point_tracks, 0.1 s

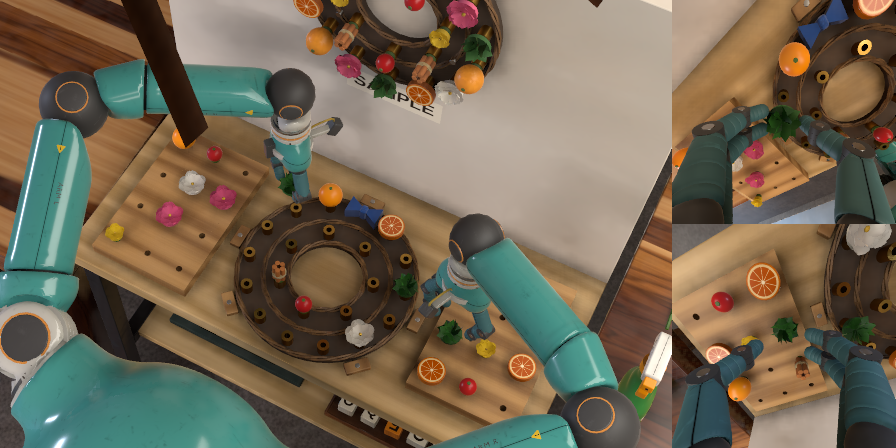R 180 142 1687, -3 51 86, -67 -65 37, 45, tips 0 -32 145, 12 30 146, -12 31 146. L -70 -65 1786, -2 51 86, 37 80 -47, 32, tips 0 25 145, 12 -24 146, -12 -24 146. Base. Camera 2428, 2 -51 -86
0: (464.7, 279.9, 1.584)
1: (470.2, 332.1, 1.675)
2: (439.4, 302.8, 1.699)
3: (0.000, -0.032, 0.145)
4: (0.012, 0.030, 0.146)
5: (-0.012, 0.031, 0.146)
10: (290.2, 139.2, 1.683)
11: (297.0, 195.2, 1.774)
12: (285.5, 169.7, 1.799)
13: (0.000, 0.025, 0.145)
14: (0.012, -0.024, 0.146)
15: (-0.012, -0.024, 0.146)
base: (0.000, 0.000, 0.000)

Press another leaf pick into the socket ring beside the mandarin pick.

0: (463.8, 280.9, 1.587)
1: (469.3, 332.9, 1.678)
2: (438.7, 303.8, 1.702)
3: (0.000, -0.032, 0.146)
4: (0.012, 0.031, 0.146)
10: (290.2, 140.5, 1.686)
11: (295.4, 192.5, 1.781)
12: (287.3, 174.5, 1.798)
13: (0.000, 0.015, 0.142)
14: (0.012, -0.017, 0.144)
15: (-0.012, -0.017, 0.144)
